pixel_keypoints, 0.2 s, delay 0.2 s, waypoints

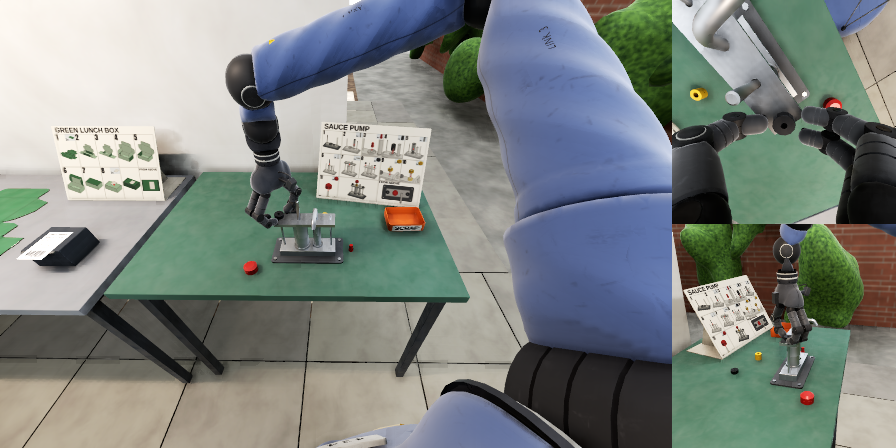R -166 -22 708, 0 74 67, -65 51 -57, 38, tips 0 -31 159, 15 30 160, -15 30 160. Camera 607, 0 -74 -67

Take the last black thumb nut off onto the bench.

R436435501447483492438492509t500512500i500488501m500488500
